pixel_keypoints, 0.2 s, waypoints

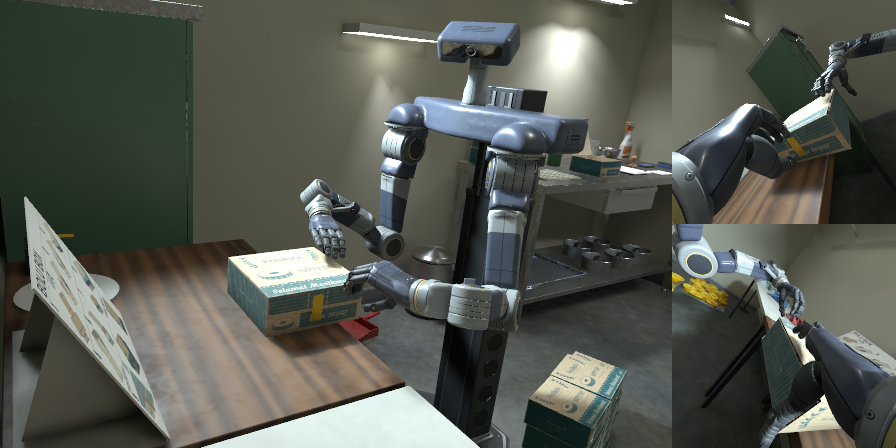R -11 102 1298, 1 98 -20, 23 -20 -95, 96, tips 15 -36 106, 22 130 106, 4 130 109, -13 131 105, -31 125 83. L 54 144 1042, -59 51 63, 50 84 -22, 27, tips 15 -26 124, 21 -68 125, 4 -68 125, -13 -69 122, -28 -71 110. Base. Camera 1358, 8 -95 -29

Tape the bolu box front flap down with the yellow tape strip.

R515510536512586517515565521t500500500i500499500m500500500r500499500l500500500 L587539501551606491533569490t500506500i500494500m500494500r500494500l500494500 B500500500
